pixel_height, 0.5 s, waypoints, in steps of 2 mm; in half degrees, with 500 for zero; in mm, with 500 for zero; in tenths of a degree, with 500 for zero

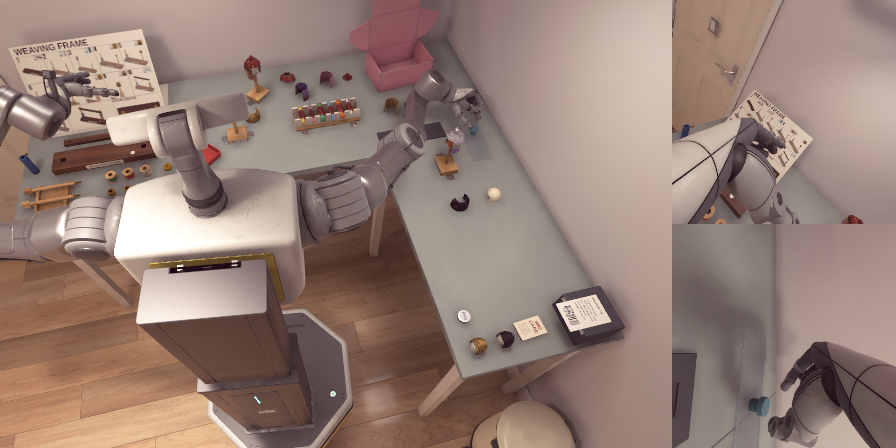R 466 1097 1109, 54 71 -45, 66 -3 75, 23, tips 14 23 134, 17 78 135, 7 47 80, -11 43 72. L -613 756 900, 56 43 71, 82 -14 -56, 104, tips 9 10 133, 25 -112 135, 6 -113 135, -11 -113 131. Base. Camera 1954, -1 85 53, 100 1 0

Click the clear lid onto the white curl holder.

R473126415500500500500t500500500m500500500r500500500 L097083599 B500500500
